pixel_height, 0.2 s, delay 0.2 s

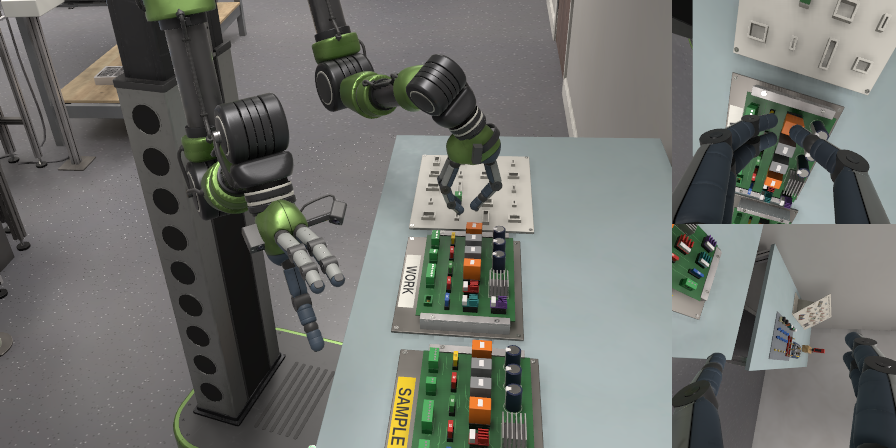R -60 529 639, 37 41 -83, 16 -91 -37, 126, tips 0 -75 146, 12 74 147, -12 74 147. L 179 691 1104, -7 100 1, 100 7 1, 12, tips 0 15 144, 12 -15 146, -12 -14 146. Base. Camera 787, -4 54 84, 100 8 0

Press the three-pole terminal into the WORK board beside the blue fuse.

R318310258500500500500i500500500m500500500 L461184068503480501504t500503502i500498501m500498501 B500500500
